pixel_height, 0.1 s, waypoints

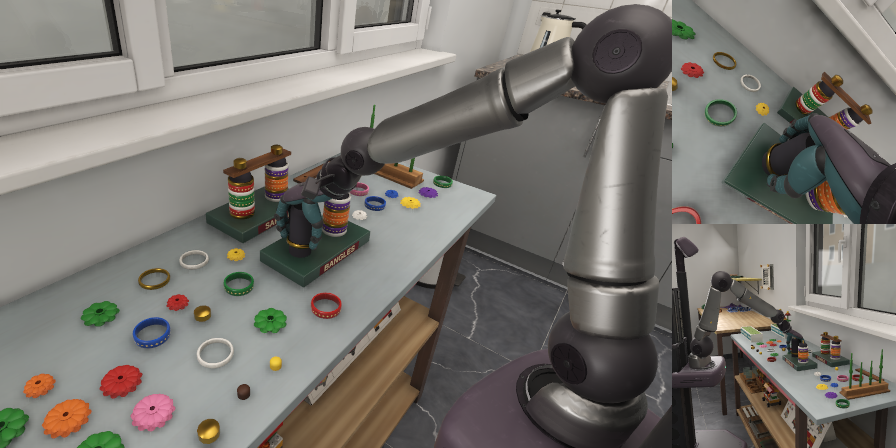R -34 468 698, 0 100 0, -82 0 57, 52, tips 15 13 124, 21 79 125, 4 80 125, -12 74 122, -28 76 109. Base. Camera 536, 4 53 85, 100 -8 0

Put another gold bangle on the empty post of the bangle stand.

R298235067500500500507t500496500i500505500m500505500r500505500l500505500 B500499500
